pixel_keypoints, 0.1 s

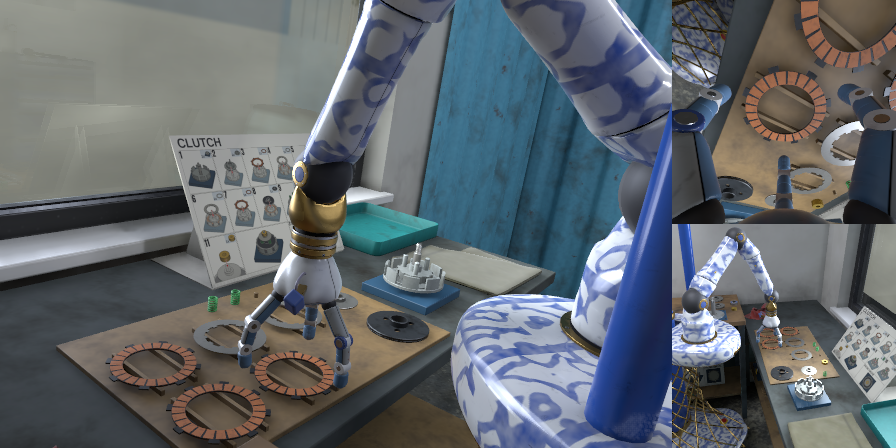R -50 177 758, -13 95 27, -77 -27 57, 129, tips 0 -72 147, 63 37 146, -63 36 147. Base. Camera 426, 13 -96 -27

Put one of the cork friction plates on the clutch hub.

R473571502506729500423660503t500500500i501501501m500500500 B500500500
